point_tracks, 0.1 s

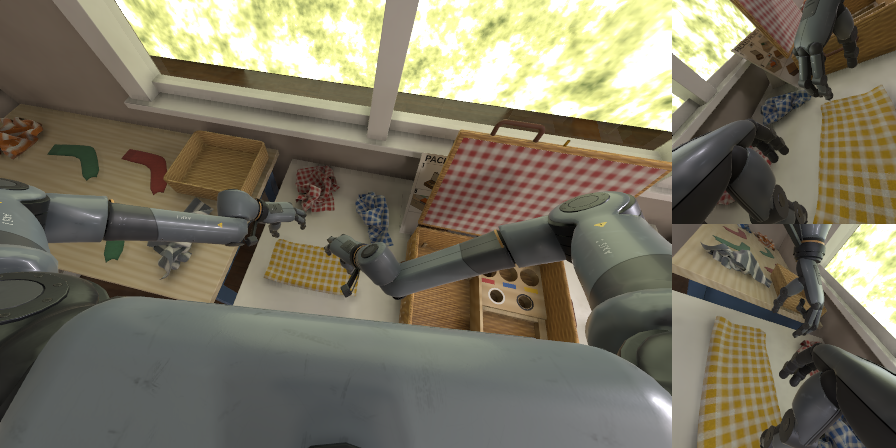R 14 110 750, 1 45 89, -64 -68 35, 68, tips 16 5 124, 27 89 125, 6 89 125, -13 40 66. L -150 16 798, 0 46 89, -89 40 -21, 67, tips 16 -5 124, 27 -88 125, 6 -88 125, -13 -40 67. Base. Head 6 63. Camera 1601, 0 -46 -89
0: (340.0, 244.4, 0.643)
1: (349.2, 270.4, 0.734)
2: (330.4, 249.0, 0.765)
3: (0.016, 0.005, 0.124)
4: (0.027, 0.089, 0.125)
5: (0.006, 0.089, 0.125)
6: (-0.013, 0.040, 0.066)
10: (280.9, 208.9, 0.692)
11: (275.3, 233.6, 0.789)
12: (300.6, 222.7, 0.807)
13: (0.016, -0.005, 0.124)
14: (0.027, -0.088, 0.125)
15: (0.006, -0.088, 0.125)
16: (-0.013, -0.040, 0.067)
base: (0.000, 0.000, 0.000)
head: (0.101, 1.098)

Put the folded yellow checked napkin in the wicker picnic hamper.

0: (334.9, 247.8, 0.645)
1: (345.7, 272.1, 0.739)
2: (324.4, 252.9, 0.766)
3: (0.017, 0.005, 0.124)
6: (-0.013, 0.040, 0.065)
10: (284.7, 211.8, 0.694)
11: (278.5, 234.8, 0.794)
12: (304.7, 226.5, 0.807)
14: (0.027, -0.089, 0.125)
15: (0.006, -0.089, 0.125)
